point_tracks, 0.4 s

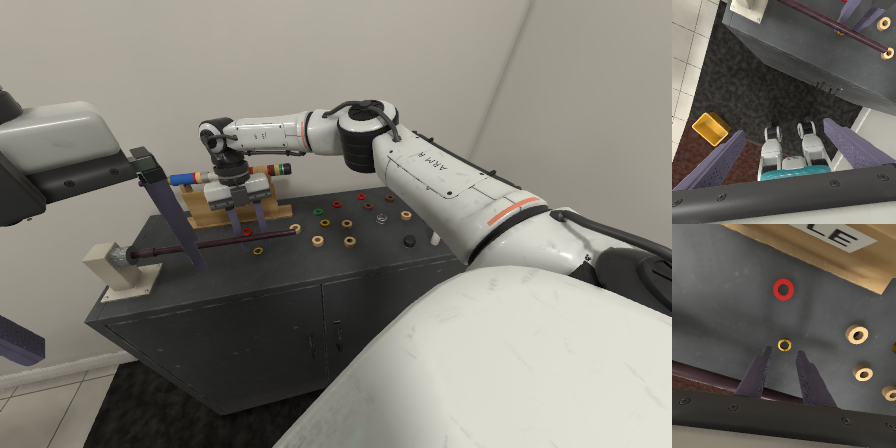R -205 47 585, 9 86 51, 91 -28 32, 41. L -214 73 232, 0 76 65, 72 -45 53, 128. Head -44 40. Camera 455, 0 -76 -65
0: (240.8, 198.5, 0.524)
1: (242.2, 245.2, 0.575)
2: (266.5, 237.9, 0.595)
10: (16.6, 195.5, 0.154)
11: (199.0, 256.1, 0.272)
12: (17.5, 349.8, 0.193)
head: (-0.772, 0.706)

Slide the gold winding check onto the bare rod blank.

0: (241.8, 201.7, 0.530)
1: (243.1, 247.7, 0.581)
2: (267.2, 240.4, 0.600)
10: (16.2, 195.6, 0.154)
11: (198.8, 256.2, 0.271)
12: (17.2, 350.0, 0.193)
head: (-0.771, 0.706)
